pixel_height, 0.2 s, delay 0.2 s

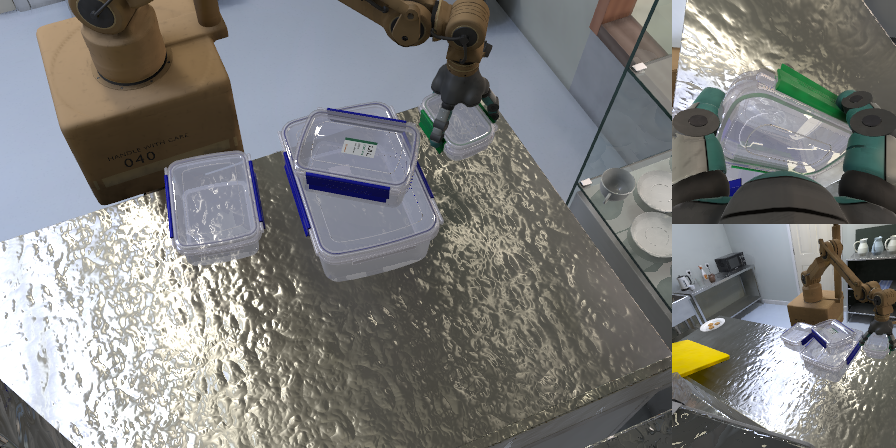R 222 1079 963, 3 100 -7, 44 -7 -90, 128, tips 0 -73 122, 59 34 121, -72 41 117. Camera 1251, -1 84 55, 100 2 0

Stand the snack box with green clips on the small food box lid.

R445088261499468499485t500519504i455480491m545483506
